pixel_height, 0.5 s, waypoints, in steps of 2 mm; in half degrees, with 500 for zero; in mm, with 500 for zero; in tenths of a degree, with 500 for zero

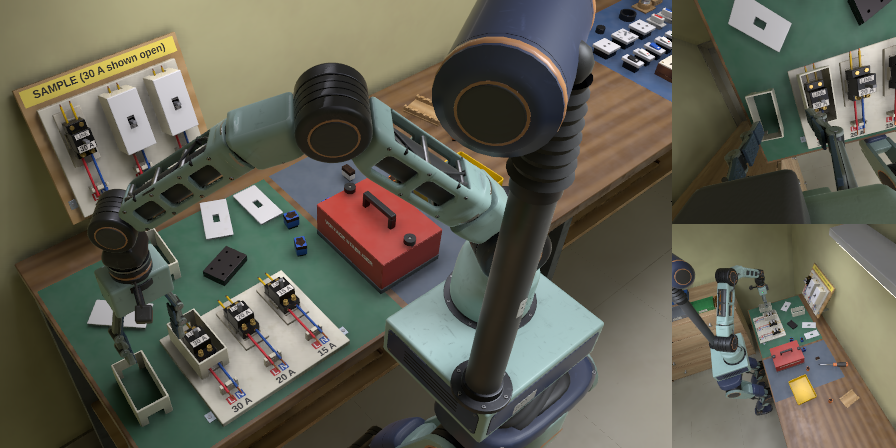R -296 997 711, 1 100 0, 80 -1 60, 76. Base. Camera 1920, 0 71 70, 100 -1 0

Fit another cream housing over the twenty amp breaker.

R134364446500503500500
